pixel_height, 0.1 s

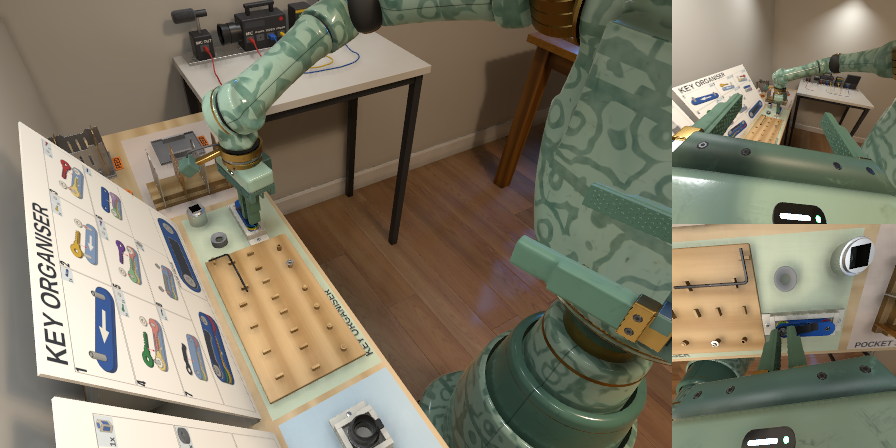R -147 529 583, -1 100 1, -63 -1 77, 10. L 179 222 236, -67 7 74, 74 13 66, 110. Base. Camera 577, 1 69 73, 100 -1 0

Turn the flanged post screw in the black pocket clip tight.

R250213047500499500500 L570224354
